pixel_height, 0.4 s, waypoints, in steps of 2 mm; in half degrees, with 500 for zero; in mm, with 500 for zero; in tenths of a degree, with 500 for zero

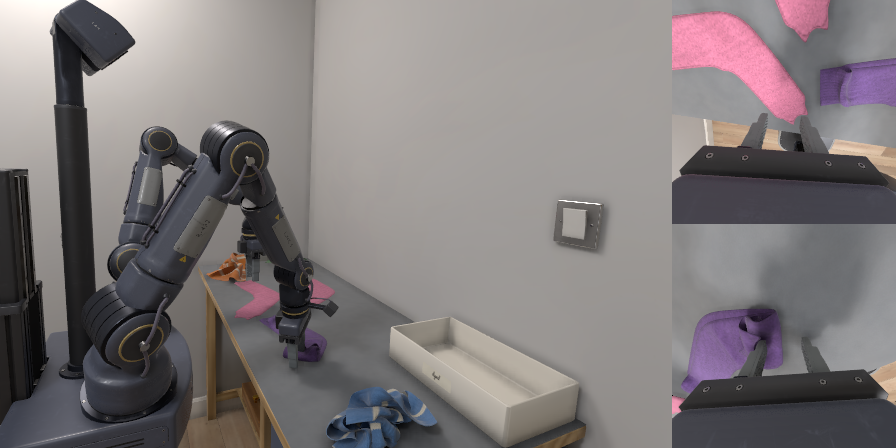R -76 449 877, 4 98 21, -18 22 -96, 49. L -254 349 1195, 0 100 0, 52 0 -85, 46. Base. Camera 1231, 1 14 99, 100 -4 0

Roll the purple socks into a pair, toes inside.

R298351391499501500500 L251274441500499500500 B500500500
